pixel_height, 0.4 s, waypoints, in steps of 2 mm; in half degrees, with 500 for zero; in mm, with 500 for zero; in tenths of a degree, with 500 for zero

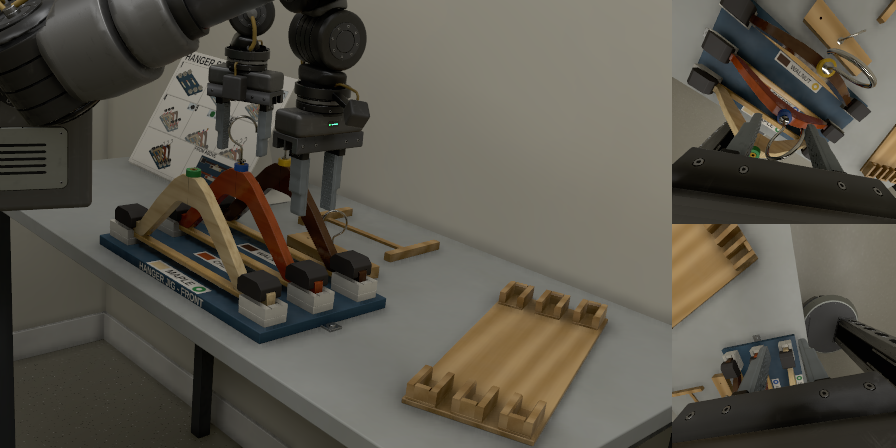R 0 316 1069, 0 100 0, -73 0 -68, 40. L -121 317 1361, 0 100 0, 92 0 -40, 60. Base. Camera 1359, 3 30 95, 100 -9 0

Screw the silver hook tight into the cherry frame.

R313202521 L241144521500390500500 B500500500
